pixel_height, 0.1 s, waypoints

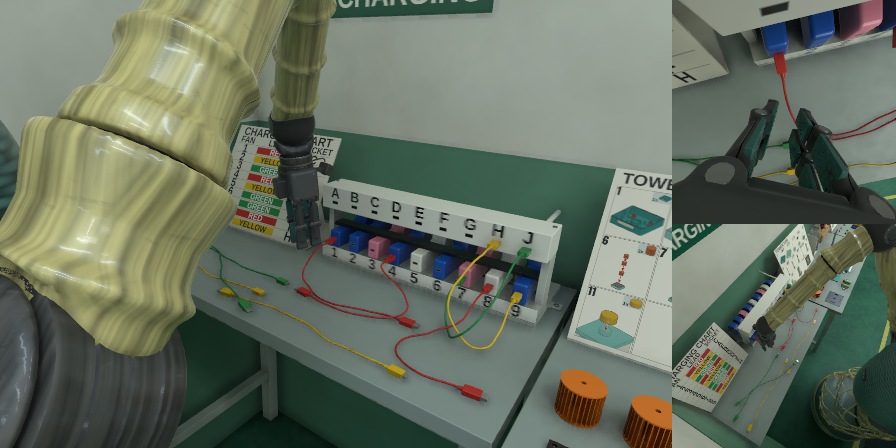R -57 350 884, 10 99 5, 40 0 -92, 26. Base. Camera 435, 1 34 94, 100 -2 0

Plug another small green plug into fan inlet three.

R292239078500546501500 B500500500
